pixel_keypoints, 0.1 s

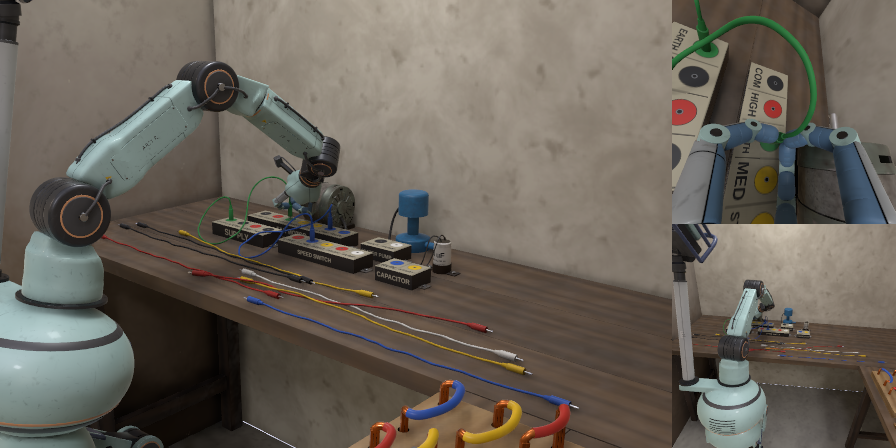R -117 -47 2028, -35 44 83, 86 -19 47, 6, tips 0 -16 134, 6 5 132, -6 7 132. Base. Camera 560, -1 -96 -26

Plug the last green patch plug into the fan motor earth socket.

R469442501452475502458473500t500512492i489492491m509492491 B500500500
